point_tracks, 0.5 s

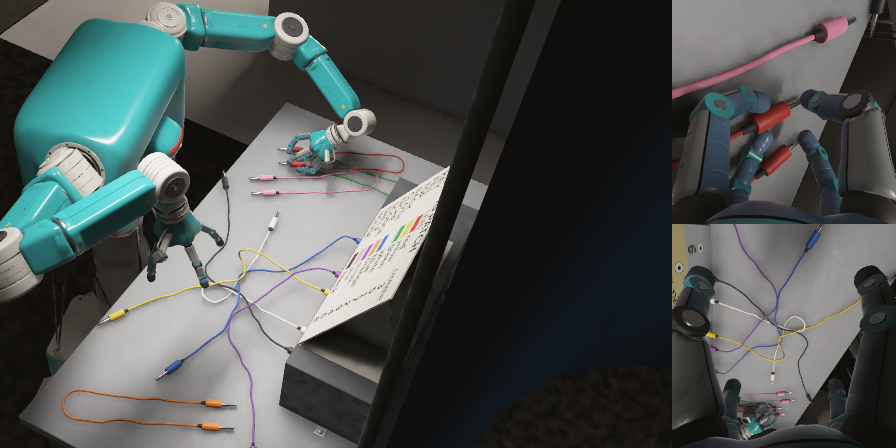R -285 66 1520, 5 68 73, -57 -58 58, 126, tips 0 -73 123, 73 0 123, 0 73 123, -72 0 123. L -108 -170 2136, -79 41 45, -42 17 -89, 37, tips 0 27 123, 24 0 122, 0 -24 122, -27 0 123. Base. Camera 1513, 13 -66 -74
0: (172.9, 214.4, 1.432)
1: (203.3, 281.9, 1.478)
2: (168.1, 235.1, 1.563)
3: (0.000, -0.073, 0.123)
4: (0.073, 0.000, 0.123)
5: (0.000, 0.073, 0.123)
6: (-0.072, 0.000, 0.123)
10: (330.1, 138.6, 2.083)
11: (289.6, 160.3, 2.111)
12: (299.4, 158.3, 2.162)
13: (0.000, 0.027, 0.123)
14: (0.024, 0.000, 0.122)
15: (0.000, -0.024, 0.122)
16: (-0.027, 0.000, 0.123)
base: (0.000, 0.000, 0.000)

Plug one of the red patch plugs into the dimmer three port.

0: (173.3, 214.3, 1.433)
1: (203.7, 281.8, 1.478)
2: (168.4, 234.9, 1.563)
5: (0.000, 0.072, 0.123)
10: (331.7, 140.0, 2.081)
11: (290.4, 161.4, 2.107)
12: (301.5, 159.0, 2.164)
14: (0.031, 0.000, 0.124)
15: (0.000, -0.031, 0.124)
